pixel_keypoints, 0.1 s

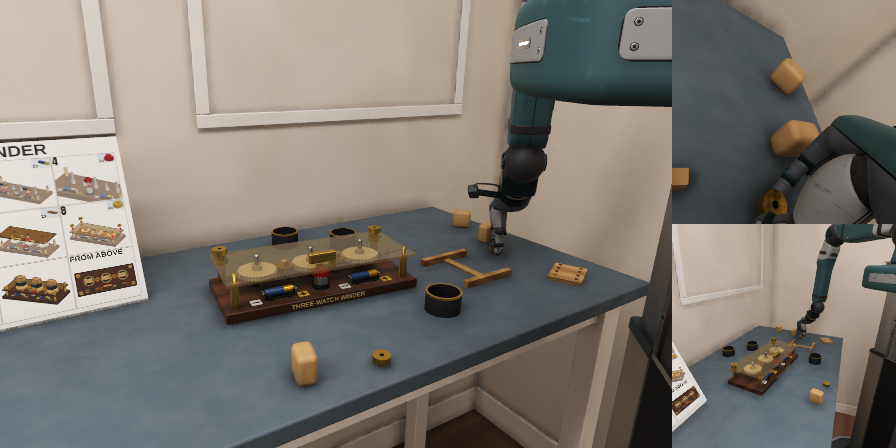R 352 47 1063, 0 95 31, 20 -30 93, 10, tips 15 28 124, 15 62 125, 7 43 69. Base. Camera 385, 1 -95 -31

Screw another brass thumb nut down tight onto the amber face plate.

R664451500659533504657528496t501511497i502489497m500500497 B500500500
